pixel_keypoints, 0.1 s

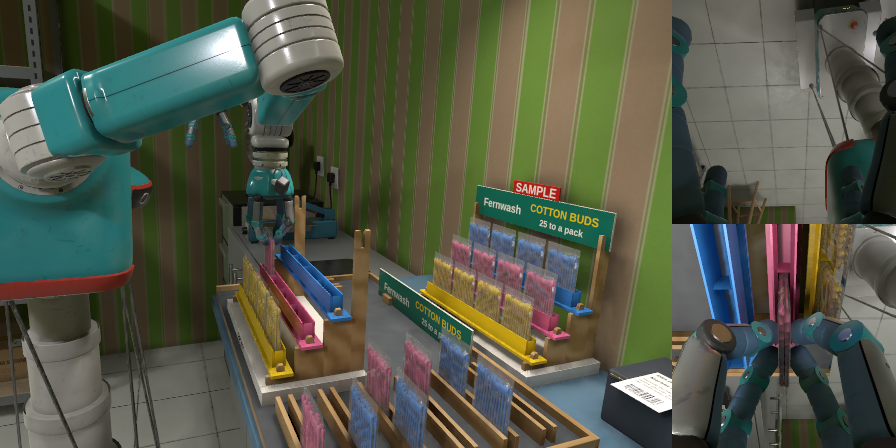R -119 24 827, -4 98 21, -91 -12 40, 11, tips 0 -12 123, 13 0 123, 0 12 123, -12 0 123. L -320 -208 1166, -3 98 20, 90 12 -42, 126, tips 0 73 123, 73 0 123, 0 -73 123, -73 0 123. Base. Camera 372, 3 -98 -21

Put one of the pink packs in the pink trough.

R434425503438525505428523500t500504498i496500498m499494497r507500497 L374304500 B500500500
